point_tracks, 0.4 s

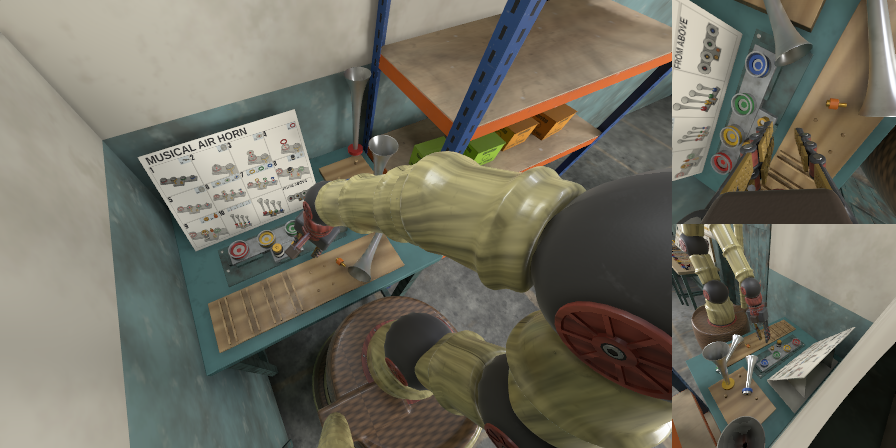R -74 64 756, -21 37 91, 79 61 -7, 34. Camera 774, 0 -51 -86
0: (313.8, 231.6, 0.647)
1: (299.9, 240.4, 0.757)
2: (315.4, 252.7, 0.754)

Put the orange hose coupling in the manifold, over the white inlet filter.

0: (332.4, 237.5, 0.645)
1: (311.0, 247.3, 0.748)
2: (330.2, 250.4, 0.761)
